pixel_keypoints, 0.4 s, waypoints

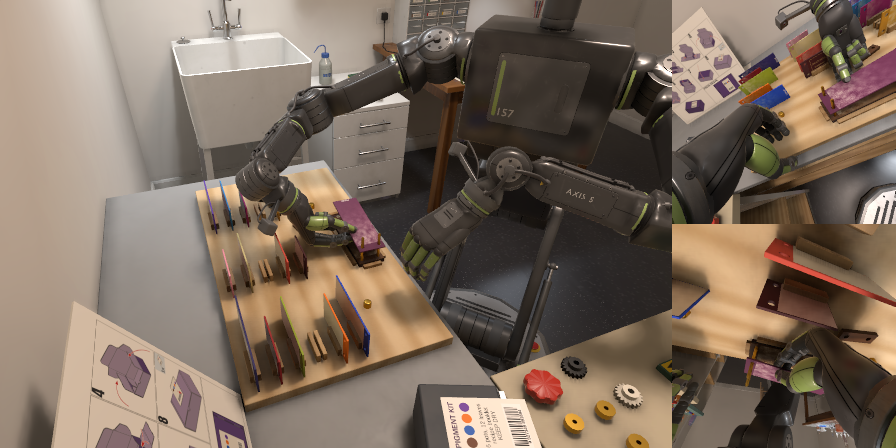R 29 18 913, 98 10 15, -17 68 72, 0, tips 14 40 124, 24 53 125, 6 54 126, -10 43 56, -22 42 51. L 160 67 809, -6 72 69, 91 -24 33, 35, tips 15 -22 125, 21 -71 125, 4 -72 126, -12 -73 122, -27 -75 109. Base. Camera 618, 0 -81 -59

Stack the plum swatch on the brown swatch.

R455503500514503496512518504t500493500i500506500m500507500r500499502l500499502 L600481500599546501572559499t500500500i500500500m500500500r500500500l500500500 B500500500
